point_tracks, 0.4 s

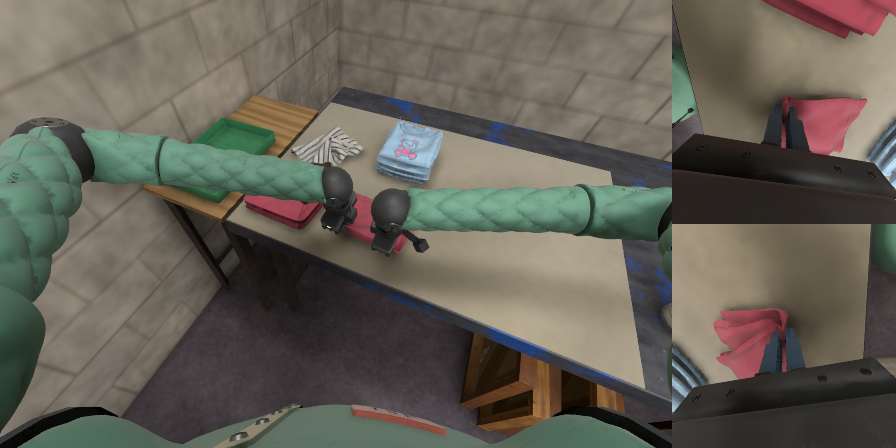R 141 56 799, 12 41 90, -46 83 -32, 7. L 20 5 839, 12 42 90, 46 -83 32, 7. Base. Head 0 52. Camera 1520, 0 -61 -79
0: (389.0, 225.8, 0.690)
1: (388.9, 239.3, 0.803)
2: (384.9, 247.9, 0.794)
10: (337.1, 204.7, 0.731)
11: (344.2, 220.8, 0.844)
12: (339.8, 228.7, 0.835)
base: (0.000, 0.000, 0.000)
head: (-0.001, 0.899)

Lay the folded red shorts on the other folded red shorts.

0: (393.1, 213.4, 0.666)
1: (391.3, 231.1, 0.778)
2: (387.4, 238.9, 0.769)
10: (339.7, 192.4, 0.706)
11: (345.2, 212.2, 0.817)
12: (340.8, 219.9, 0.807)
